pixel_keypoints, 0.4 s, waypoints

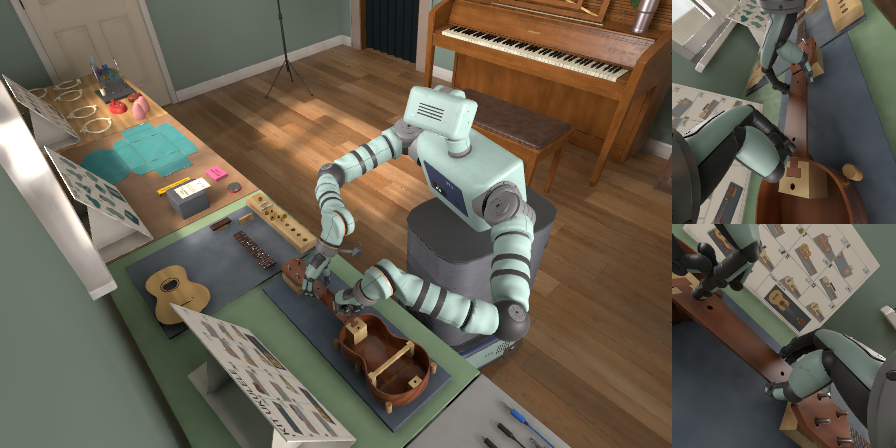R -48 186 1208, 8 79 61, -78 43 -46, 31, tips 12 17 104, 20 60 105, 6 60 105. L 31 235 1122, 7 75 66, 96 13 -24, 0, tips 18 -37 68, 15 -39 104, 5 -37 62. Base. Camera 1003, -7 -75 -66

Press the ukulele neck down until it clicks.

R477550500490589502474605499t500498500i500501500m500501500 L508593507515638506507636506t501500500i499497501m500500500 B500500500
